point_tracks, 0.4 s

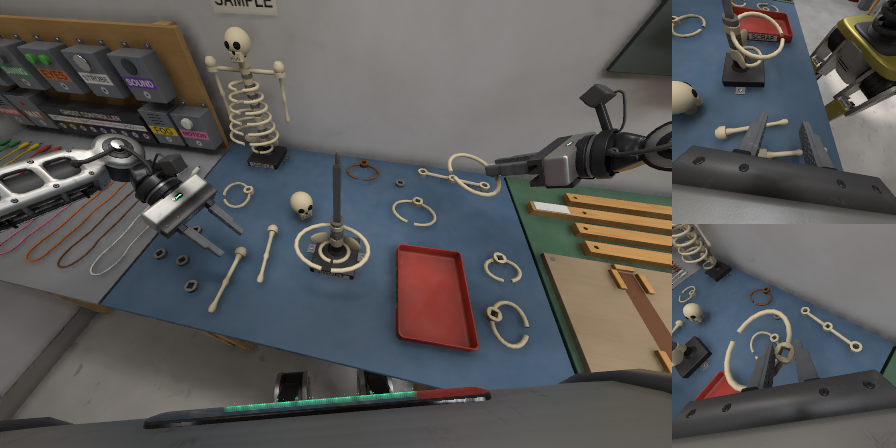R 328 -116 453, -45 -10 89, 80 -47 36, 26. L -207 30 428, 69 66 30, -45 71 -54, 45. Base. Head -4 53. Camera 471, 0 -60 -80
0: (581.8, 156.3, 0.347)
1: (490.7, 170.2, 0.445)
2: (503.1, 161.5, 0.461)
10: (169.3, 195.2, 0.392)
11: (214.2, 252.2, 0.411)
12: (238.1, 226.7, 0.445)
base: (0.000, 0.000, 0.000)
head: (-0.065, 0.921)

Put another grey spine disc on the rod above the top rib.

0: (570.2, 132.6, 0.317)
1: (474.0, 158.0, 0.405)
2: (477.0, 152.5, 0.415)
10: (129.4, 213.9, 0.410)
11: (165.8, 272.3, 0.424)
12: (196.0, 248.2, 0.456)
head: (-0.065, 0.920)
